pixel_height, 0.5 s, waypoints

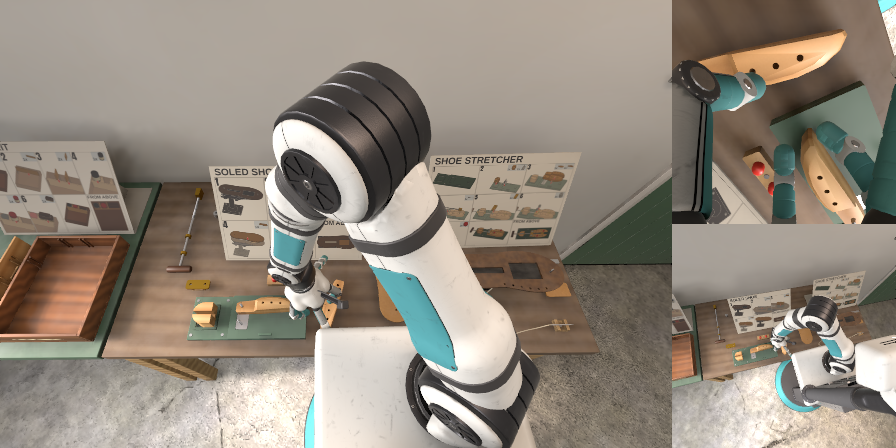R -49 819 284, 16 99 2, -98 16 -12, 53, tips 0 -35 147, 111 -36 131, 20 28 146, -20 28 147, -113 -36 130. Base. Camera 917, 0 84 54, 100 0 0

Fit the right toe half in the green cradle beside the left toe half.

R326306066499535498501t500500500i502499498m500500500r500499500l500500500 B500500500
